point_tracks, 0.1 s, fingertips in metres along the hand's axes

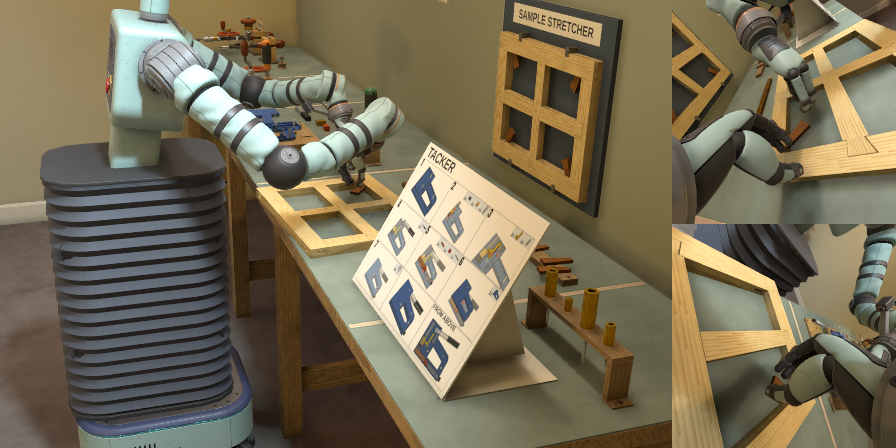R 43 -101 1967, 11 86 49, -77 -24 59, 18, tips 13 23 105, 17 54 105, 4 54 105. L 25 -151 2057, -14 96 24, -74 -26 61, 27, tips 12 -20 104, 18 -59 106, 3 -59 105. Base. Camera 693, 0 -93 -37
0: (347.8, 134.6, 1.908)
1: (359.2, 182.3, 1.955)
2: (346.6, 179.0, 1.978)
3 thumb: (0.013, 0.023, 0.105)
4 index: (0.017, 0.054, 0.105)
5 middle: (0.004, 0.054, 0.105)
10: (351.9, 115.1, 2.029)
11: (337.9, 160.6, 2.072)
12: (351.9, 164.7, 2.043)
13 thumb: (0.012, -0.020, 0.104)
14 index: (0.018, -0.059, 0.106)
15 middle: (0.003, -0.059, 0.105)
base: (0.000, 0.000, 0.000)

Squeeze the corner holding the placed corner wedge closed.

0: (346.8, 134.5, 1.910)
1: (358.0, 181.8, 1.959)
2: (346.2, 178.7, 1.980)
3 thumb: (0.013, 0.026, 0.104)
4 index: (0.017, 0.052, 0.105)
5 middle: (0.004, 0.053, 0.105)
10: (366.3, 113.7, 2.046)
11: (351.6, 158.9, 2.091)
12: (369.1, 163.1, 2.060)
13 thumb: (0.013, -0.016, 0.104)
14 index: (0.018, -0.062, 0.105)
15 middle: (0.003, -0.063, 0.105)
